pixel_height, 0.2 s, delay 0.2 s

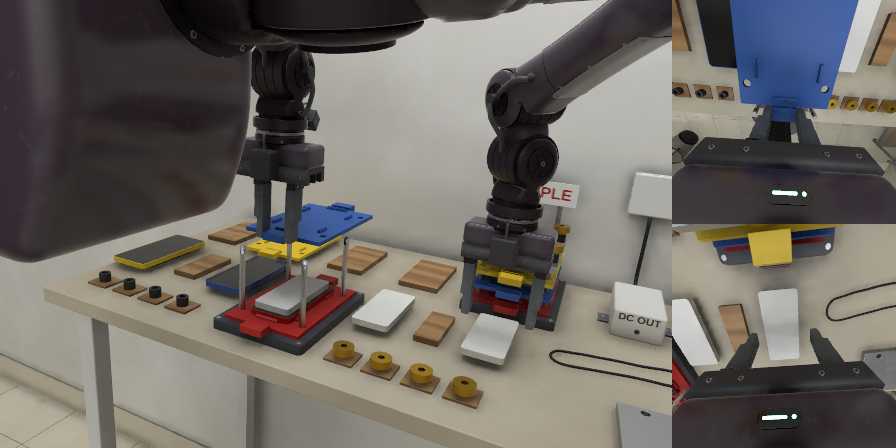R 238 299 660, 0 100 0, 89 0 -46, 74. L -68 211 689, 0 100 0, 89 0 -46, 33. Base. Camera 354, 2 28 96, 100 -6 0

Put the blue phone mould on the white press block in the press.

R497310055500500500500 L278231143500500500467 B500500500
